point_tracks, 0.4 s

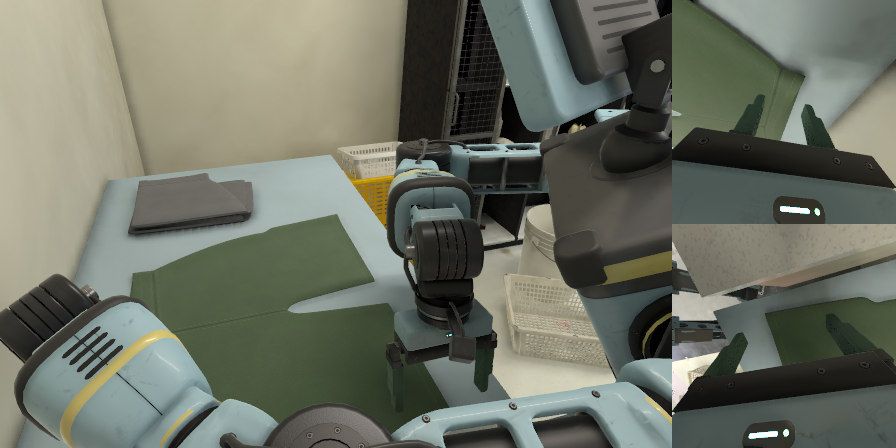R 139 221 590, 6 92 38, -97 14 -20, 110. L -291 226 580, -9 64 77, -97 12 -21, 52. Base. Camera 573, 0 -86 -52
0: (442.1, 312.8, 0.544)
1: (483.0, 378.5, 0.603)
2: (393.1, 399.8, 0.577)
10: (81.2, 358.8, 0.489)
11: (83.5, 401.4, 0.573)
12: (142.7, 390.0, 0.588)
base: (0.000, 0.000, 0.000)

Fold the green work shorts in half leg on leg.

0: (446.6, 317.8, 0.541)
1: (485.0, 382.3, 0.603)
2: (395.9, 404.5, 0.574)
10: (81.3, 359.0, 0.489)
11: (83.7, 401.5, 0.573)
12: (142.8, 390.2, 0.588)
